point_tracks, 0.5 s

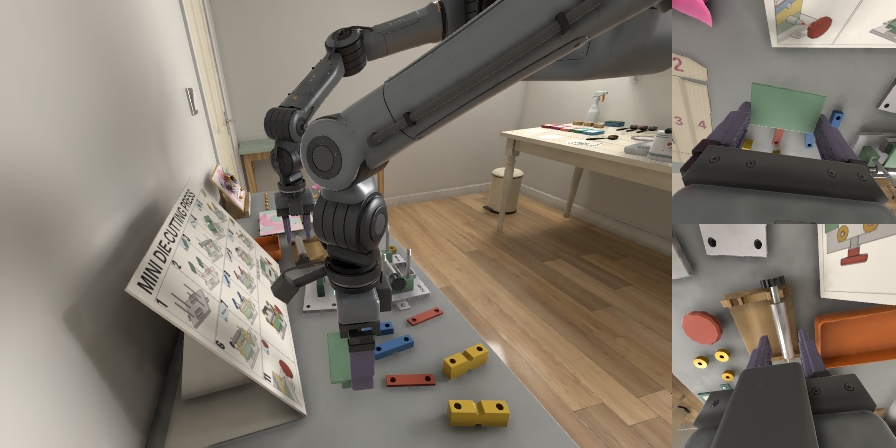R -100 32 842, 7 90 43, -97 16 -18, 40. L 30 181 450, 7 90 42, -8 -42 90, 87. Base. Camera 439, -7 -90 -42
0: (292.1, 192.6, 0.791)
1: (308.8, 233.1, 0.848)
2: (286.4, 236.8, 0.837)
10: (352.8, 280.3, 0.399)
11: (351.6, 323.3, 0.498)
12: (362.1, 382.5, 0.401)
base: (0.000, 0.000, 0.000)

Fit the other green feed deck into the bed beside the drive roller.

0: (292.0, 192.7, 0.791)
1: (308.8, 233.1, 0.848)
2: (286.4, 236.9, 0.837)
10: (368.6, 186.8, 0.411)
11: (363.2, 248.7, 0.505)
12: (379.8, 283.8, 0.419)
